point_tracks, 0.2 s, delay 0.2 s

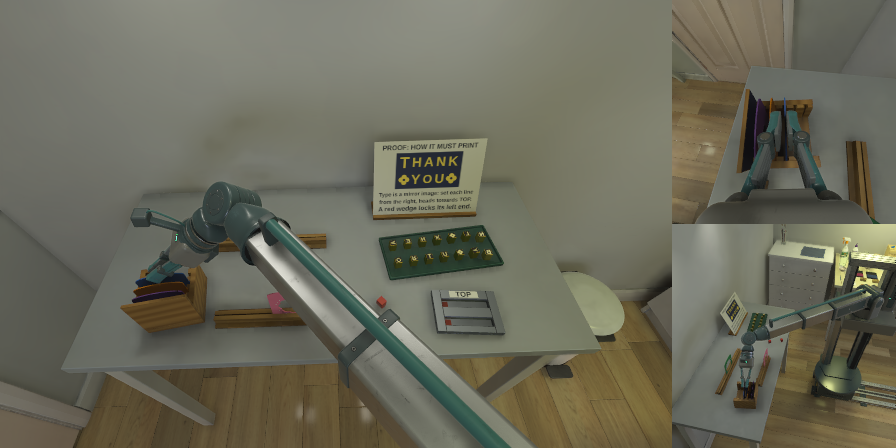R -340 91 634, -75 53 39, -20 -75 63, 7. Camera 668, -2 -64 -77
0: (193.3, 239.0, 0.586)
1: (155.3, 277.0, 0.625)
2: (157.3, 265.2, 0.642)

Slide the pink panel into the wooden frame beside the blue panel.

0: (213.3, 224.9, 0.541)
1: (170.9, 271.6, 0.575)
2: (174.8, 248.4, 0.607)
